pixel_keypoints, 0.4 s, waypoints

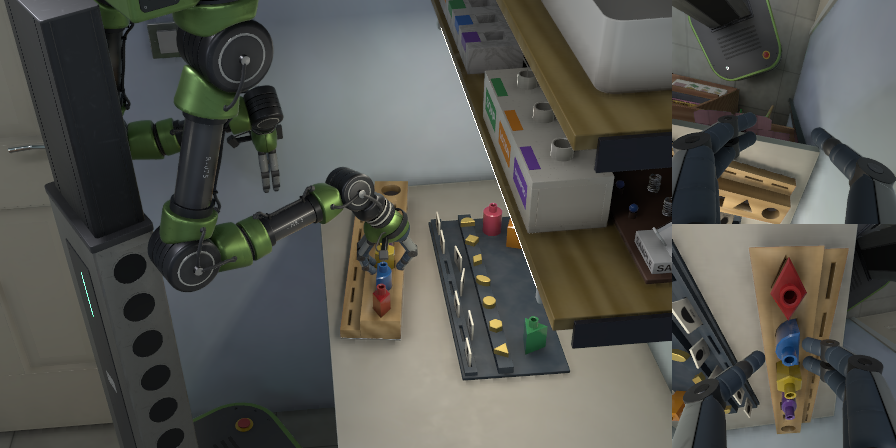R 104 83 1902, 3 67 74, -100 1 4, 40, tips 0 -30 146, 12 28 147, -12 28 146. L -158 -110 2159, 5 81 59, -19 -57 80, 60, tips 0 39 145, 12 -38 146, -12 -38 146. Base. Camera 2108, -5 -81 -59

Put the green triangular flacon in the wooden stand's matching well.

R612514469623585462599573472t500500500i500499500m500500500 L427363500430414501435443499t500501500i500500500m500500500 B500500500
